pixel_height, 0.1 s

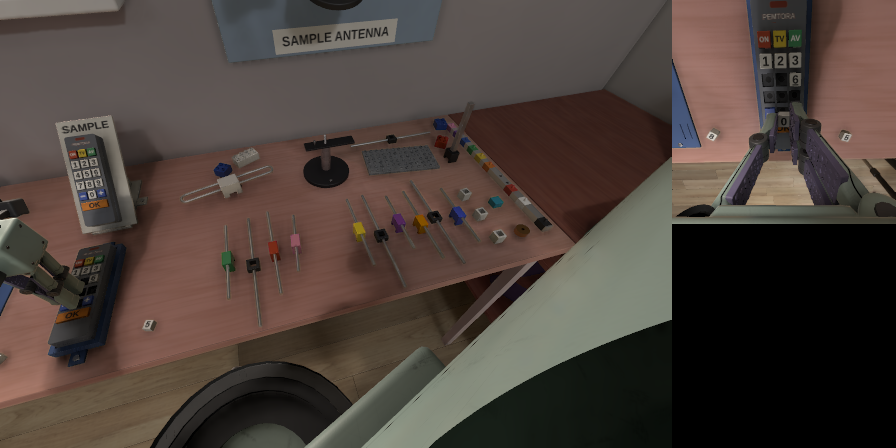R -437 419 197, 0 100 0, 97 0 24, 13. Base. Camera 494, 0 78 63, 100 0 0

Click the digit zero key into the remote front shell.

R063294067500496500495 B500500500
